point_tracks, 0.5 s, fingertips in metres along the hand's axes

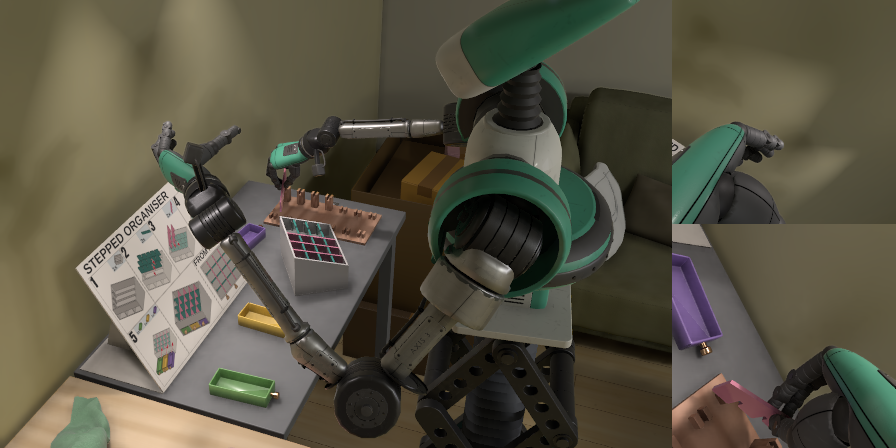R -135 -103 2046, -9 59 80, -99 -11 -3, 0, tips 15 39 124, 24 53 126, 6 53 125, -10 41 58, -22 41 53. L -218 -149 1289, 26 -67 70, 95 6 -30, 96, tips 15 12 123, 21 -106 124, 4 -106 125, -13 -107 122, -28 -104 102. Base. Camera 1920, 1 -84 -55
0: (283.8, 151.4, 1.950)
1: (285.8, 183.0, 2.046)
2: (277.9, 182.1, 2.046)
3 thumb: (0.015, 0.039, 0.124)
4 index: (0.024, 0.053, 0.126)
5 middle: (0.006, 0.053, 0.125)
6 ring: (-0.010, 0.041, 0.058)
7 little: (-0.022, 0.041, 0.053)
10: (168.8, 177.0, 1.205)
11: (232.2, 131.0, 1.271)
12: (167.0, 129.4, 1.306)
13 thumb: (0.015, 0.012, 0.123)
14 index: (0.021, -0.106, 0.124)
15 middle: (0.004, -0.106, 0.125)
16 ring: (-0.013, -0.107, 0.122)
17 little: (-0.028, -0.104, 0.102)
base: (0.000, 0.000, 0.000)

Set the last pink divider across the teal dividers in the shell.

0: (294.6, 151.7, 1.918)
1: (290.3, 184.5, 2.012)
2: (282.6, 185.2, 2.005)
3 thumb: (0.017, 0.055, 0.118)
4 index: (0.022, 0.044, 0.122)
5 middle: (0.005, 0.046, 0.121)
6 ring: (-0.011, 0.042, 0.056)
7 little: (-0.022, 0.042, 0.051)
10: (168.8, 177.1, 1.204)
11: (232.2, 131.1, 1.271)
12: (166.9, 129.5, 1.306)
